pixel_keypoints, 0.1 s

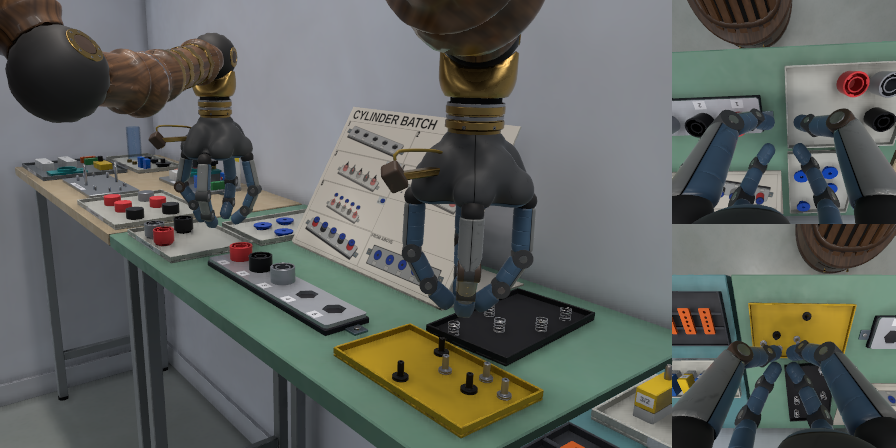R 141 78 704, -1 97 26, 15 -25 96, 18, tips 0 -19 179, 18 0 178, 0 19 179, -18 0 178. L -217 -19 1185, -1 97 25, -98 -6 18, 46, tips 0 33 179, 33 0 179, 0 -33 179, -33 0 179. Base. Camera 371, 1 -97 -26

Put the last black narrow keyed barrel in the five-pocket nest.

R632445500626614497625594503t500499500i500500500m500500500r500500500 L369383535353474533389477537t500500500i500500500m500500500r501500500 B500500500
